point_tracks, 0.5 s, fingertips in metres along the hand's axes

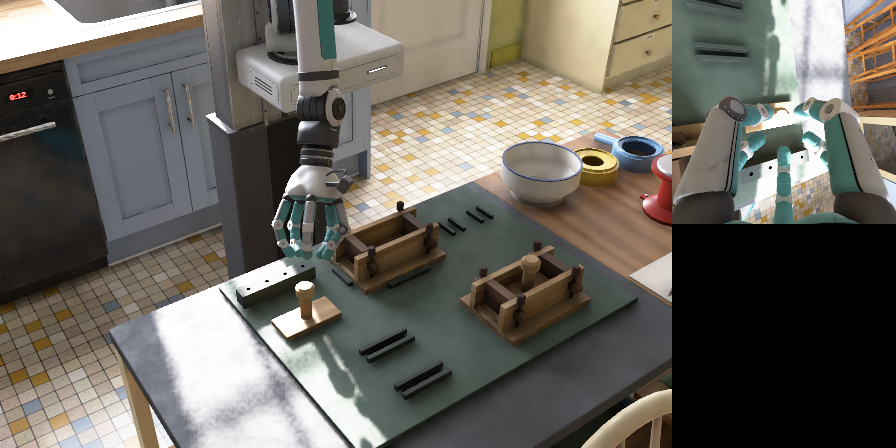R -47 47 1333, -8 100 0, -93 -8 36, 50, tips 0 -33 147, 32 -10 146, 19 26 147, -20 27 146, -31 -10 147. Base. Camera 956, -2 -82 -57
0: (313.9, 181.9, 1.333)
1: (326.6, 251.4, 1.321)
2: (290.2, 247.8, 1.346)
3 thumb: (0.000, -0.033, 0.147)
4 index: (0.032, -0.010, 0.146)
5 middle: (0.019, 0.026, 0.147)
6 ring: (-0.020, 0.027, 0.146)
7 little: (-0.031, -0.010, 0.147)
base: (0.000, 0.000, 0.000)

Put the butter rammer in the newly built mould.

0: (317.4, 199.2, 1.327)
1: (319.1, 269.8, 1.305)
2: (288.3, 262.3, 1.345)
3 thumb: (0.000, -0.032, 0.147)
5 middle: (0.020, 0.026, 0.147)
6 ring: (-0.019, 0.026, 0.146)
